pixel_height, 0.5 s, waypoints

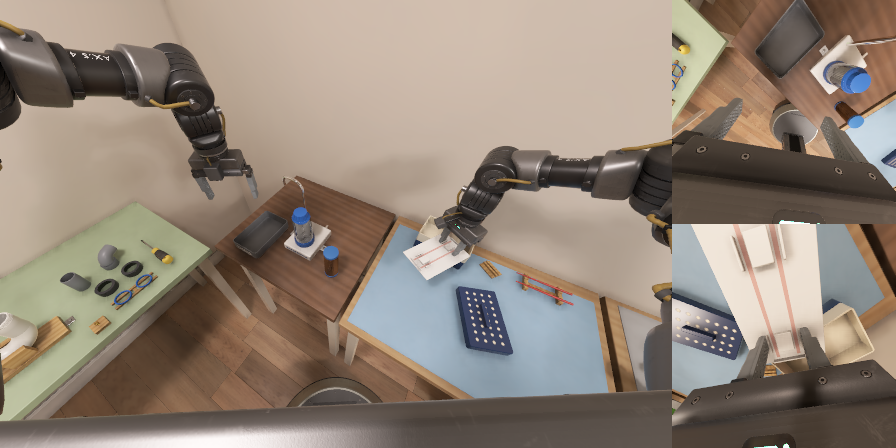R 356 574 411, 0 100 0, -46 0 89, 45. L -281 404 463, 0 100 0, 100 0 4, 110. Base. Camera 714, 0 75 66, 100 0 0

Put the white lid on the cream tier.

R459237135500573500490 L232193310 B500500500
